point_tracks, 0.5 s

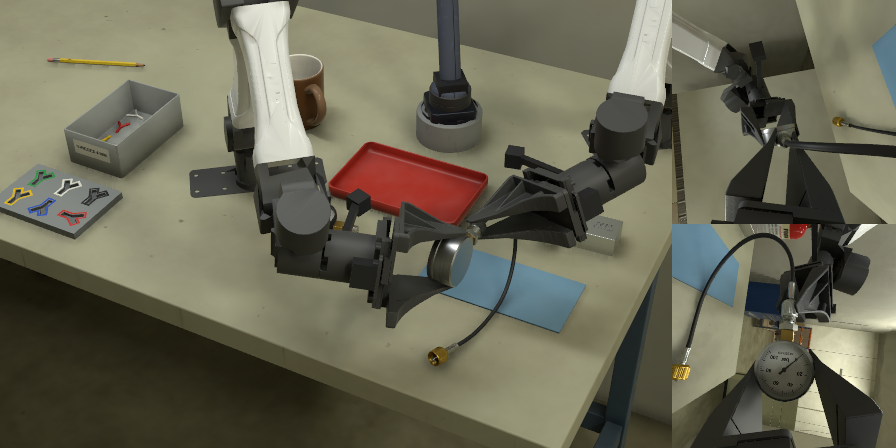R 132 37 1282, 99 14 -1, 13 -92 -37, 62. L 170 2 1329, -86 45 -26, 33 86 39, 19. Camera 969, -3 -78 -62
0: (346.8, 240.8, 1.283)
1: (444.7, 287.7, 1.297)
2: (456.5, 222.8, 1.267)
10: (559.4, 180.2, 1.361)
11: (482.8, 238.6, 1.337)
12: (473.5, 210.2, 1.322)

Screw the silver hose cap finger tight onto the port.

0: (345.8, 241.1, 1.283)
1: (444.2, 286.1, 1.296)
2: (455.3, 225.1, 1.267)
10: (533.6, 147.1, 1.353)
11: (489.2, 232.7, 1.326)
12: (465.3, 216.2, 1.331)
